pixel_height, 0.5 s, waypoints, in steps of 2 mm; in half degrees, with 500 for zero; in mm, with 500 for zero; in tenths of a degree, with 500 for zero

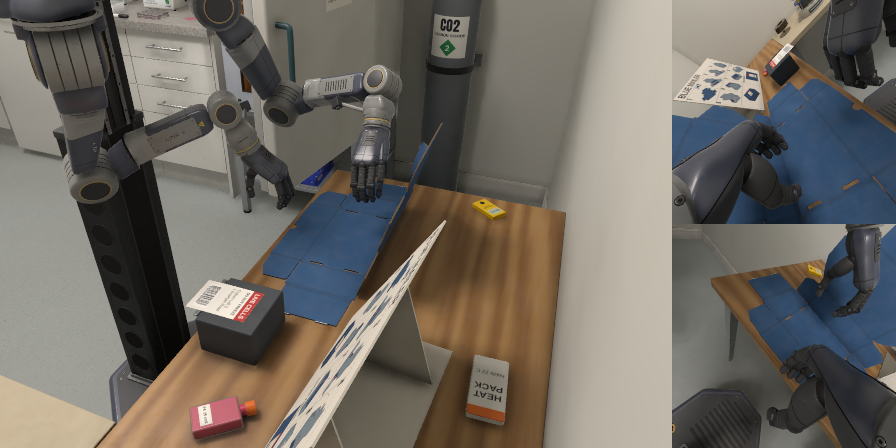R -166 636 1071, -22 97 10, 97 23 -2, 53, tips 15 13 124, 21 81 125, 4 81 126, -12 81 122, -27 83 109. L 63 607 1048, 8 100 -4, 36 0 93, 52, tips 15 -13 125, 21 -80 125, 4 -80 125, -12 -81 122, -27 -83 109. Base. Camera 1507, 0 56 83, 100 1 0

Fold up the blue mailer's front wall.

R266195436500500500499t500500500i501500500m500501500r500500500 L365224409500502499501t500500500i500500500m500500500r500500500l500500500 B500500500
